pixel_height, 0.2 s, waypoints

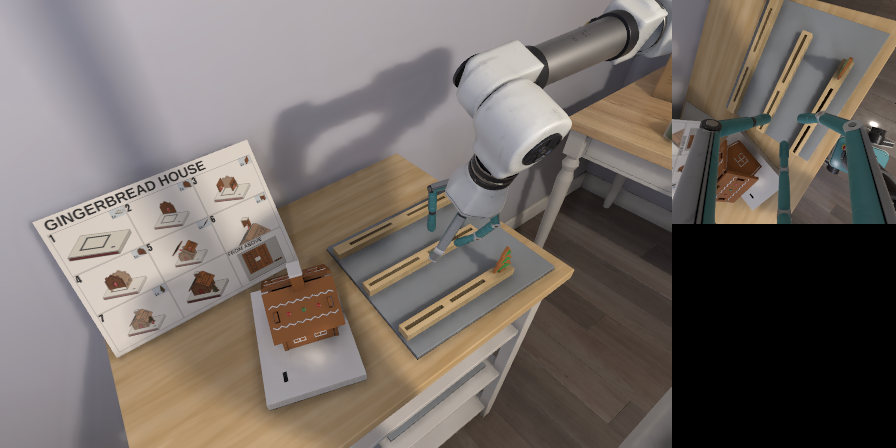R 146 511 484, -15 94 31, 44 35 -83, 46, tips 0 -29 200, 26 15 199, -25 15 199. Base. Camera 691, -6 68 73, 100 9 0

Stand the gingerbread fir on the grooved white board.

R468242156499502472499t500500499i500500500m500500500 B500500500
